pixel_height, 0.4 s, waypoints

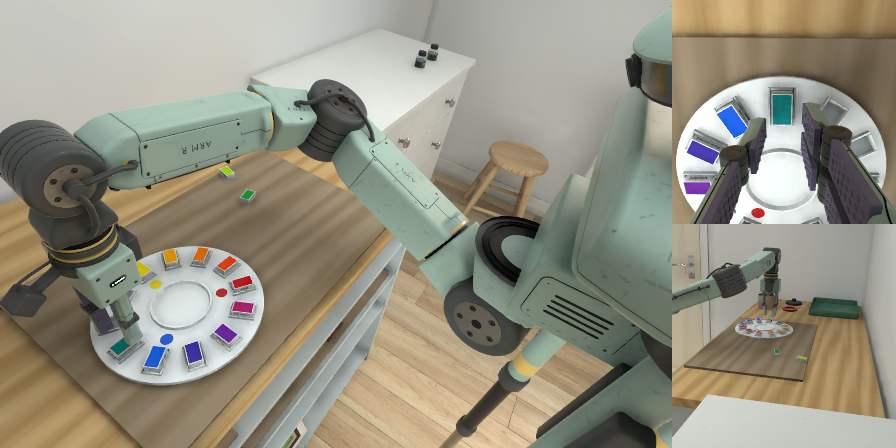R -228 473 288, 0 100 0, -83 0 55, 29. Base. Camera 543, 8 67 74, 99 -12 0

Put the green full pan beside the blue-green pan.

R185237086500486500500 B500500500
